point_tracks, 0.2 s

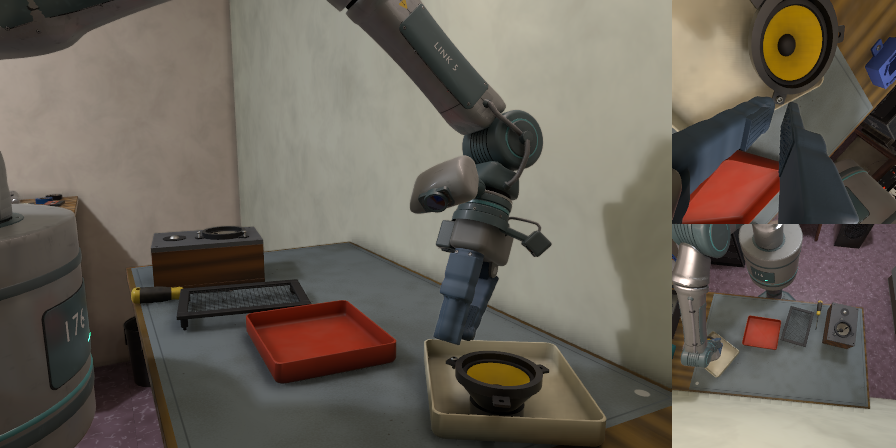R 138 131 639, -30 94 -16, -60 -31 -74, 12. Base. Camera 1140, -2 -98 -19
0: (474.9, 237.6, 0.658)
1: (455.3, 333.7, 0.651)
2: (443.6, 329.4, 0.628)
base: (0.000, 0.000, 0.000)

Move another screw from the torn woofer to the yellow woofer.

0: (469.5, 229.7, 0.663)
1: (451.3, 325.4, 0.658)
2: (438.0, 320.4, 0.630)
